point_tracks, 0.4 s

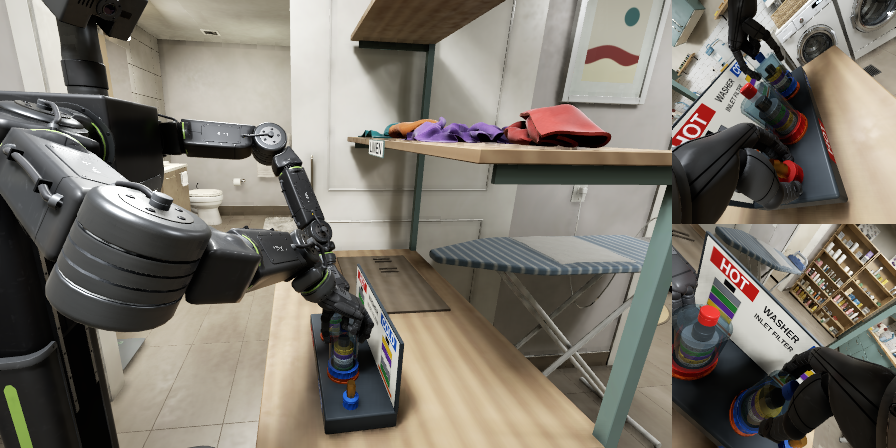R 16 215 619, -2 96 27, 98 -3 19, 52, tips 13 6 105, 20 71 106, 5 71 106, -8 35 47, -18 35 42. L -16 224 825, -2 96 27, -54 -24 81, 21, tips 14 -21 104, 20 -54 105, 6 -55 105, -8 -35 47, -18 -35 43. Base. Camera 493, 2 -96 -27
0: (345.5, 278.0, 0.587)
1: (324.9, 337.3, 0.613)
2: (361.6, 333.7, 0.626)
3: (0.013, 0.006, 0.105)
4: (0.020, 0.071, 0.106)
5: (0.005, 0.071, 0.106)
6: (-0.008, 0.035, 0.047)
7: (-0.018, 0.035, 0.042)
10: (329.6, 267.2, 0.793)
11: (324.7, 307.2, 0.842)
12: (333.1, 314.6, 0.808)
13: (0.014, -0.021, 0.104)
14: (0.020, -0.054, 0.105)
15: (0.006, -0.055, 0.105)
16: (-0.008, -0.035, 0.047)
17: (-0.018, -0.035, 0.043)
base: (0.000, 0.000, 0.000)

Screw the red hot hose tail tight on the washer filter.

0: (344.9, 278.4, 0.587)
1: (328.7, 346.1, 0.588)
2: (354.8, 326.8, 0.650)
3: (0.013, 0.001, 0.105)
4: (0.020, 0.078, 0.106)
5: (0.005, 0.077, 0.106)
6: (-0.008, 0.035, 0.048)
7: (-0.018, 0.035, 0.043)
10: (329.7, 267.2, 0.791)
11: (319.6, 308.9, 0.832)
12: (338.4, 312.7, 0.816)
13: (0.014, -0.015, 0.104)
14: (0.021, -0.062, 0.105)
15: (0.006, -0.062, 0.105)
16: (-0.008, -0.035, 0.048)
17: (-0.018, -0.034, 0.044)
